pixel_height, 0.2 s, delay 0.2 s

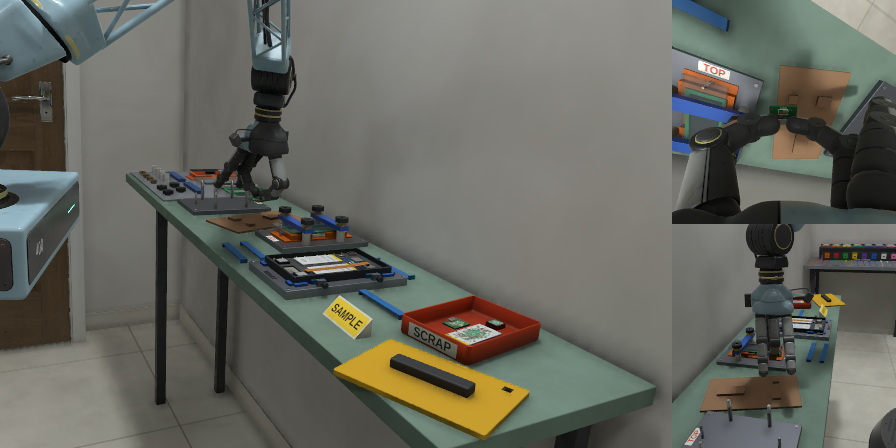R -156 279 1369, -7 99 8, -75 -10 66, 7, tips 0 -17 158, 30 114 166, 0 13 160, -30 105 170. Camera 360, 2 23 97, 100 -8 0

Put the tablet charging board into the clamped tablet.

R260197085500534499493t500502499i500500500m500496498r500501500
